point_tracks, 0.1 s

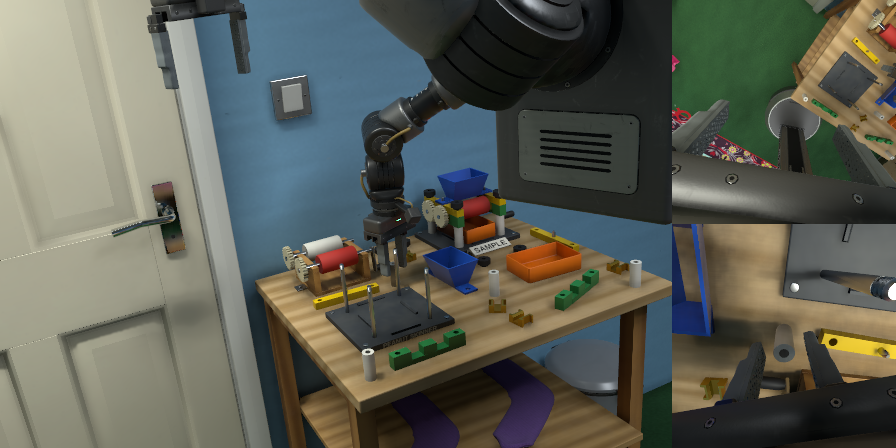R 121 88 1379, 12 93 34, -71 32 -63, 42. L -177 -211 910, 12 93 34, 71 -32 63, 110. Base. Camera 611, -12 -93 -34
0: (387.5, 211.0, 1.339)
1: (402.1, 259.4, 1.399)
2: (383.1, 270.0, 1.360)
10: (190.8, -20.6, 0.869)
11: (244.7, 63.3, 0.951)
12: (166.8, 79.6, 0.869)
base: (0.000, 0.000, 0.000)

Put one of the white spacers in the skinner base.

0: (388.0, 211.7, 1.338)
1: (402.5, 260.1, 1.399)
2: (383.5, 270.7, 1.360)
10: (191.0, -20.7, 0.868)
11: (244.8, 63.2, 0.950)
12: (166.9, 79.5, 0.868)
